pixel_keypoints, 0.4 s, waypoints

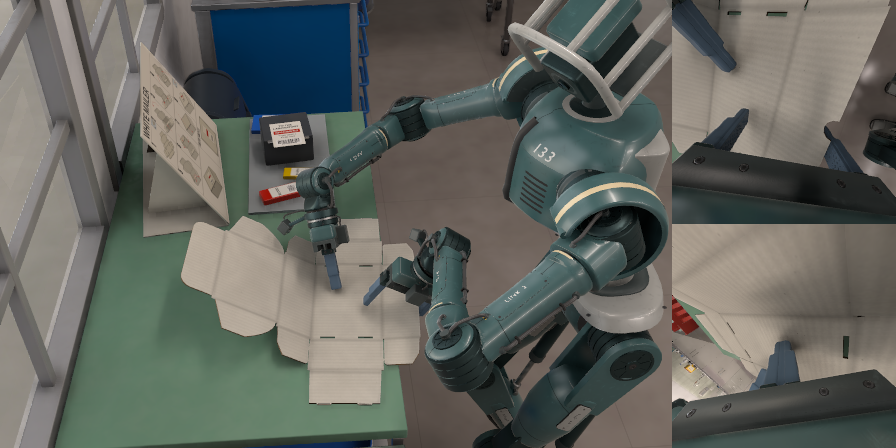R -1 121 1705, 20 98 4, 10 -6 99, 0. L 110 166 1663, -47 59 66, 88 36 31, 94. Base. Camera 2044, -3 -77 -64

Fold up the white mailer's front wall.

R488508503499594504500592504 L582561474577619480529594484 B500500500
